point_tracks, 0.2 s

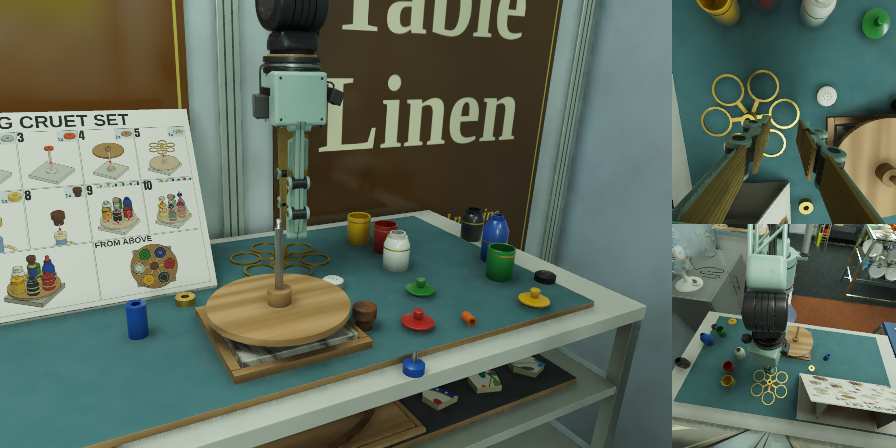R -72 -8 882, -2 96 29, 31 28 -91, 39. Camera 381, 3 -95 -32
0: (291.5, 147.4, 0.847)
1: (287.9, 213.8, 0.909)
2: (296.1, 223.5, 0.856)

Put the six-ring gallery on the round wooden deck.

0: (282.0, 153.8, 0.890)
1: (278.6, 216.0, 0.954)
2: (285.8, 226.1, 0.901)
